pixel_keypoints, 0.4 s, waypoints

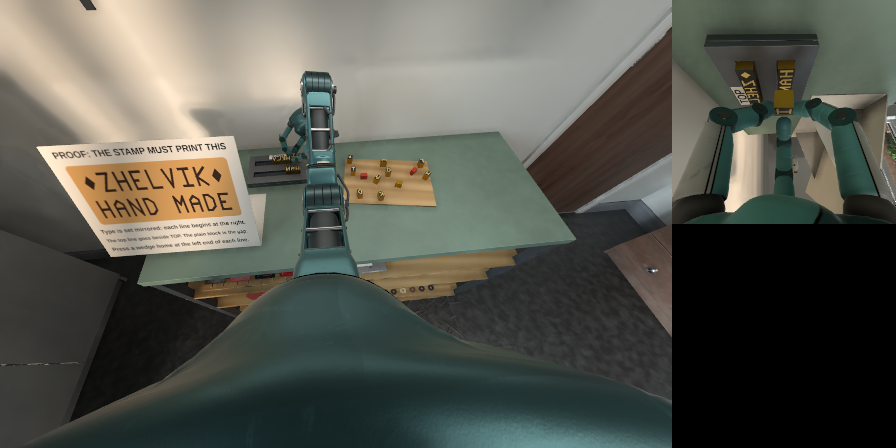R -141 -223 713, -51 54 66, -30 61 -73, 14, tips 0 -19 152, 17 10 152, -6 3 146. Base. Camera 599, 0 -51 -86

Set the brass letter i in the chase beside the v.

R443342524432385521430389537t500509496i489493494m500499500
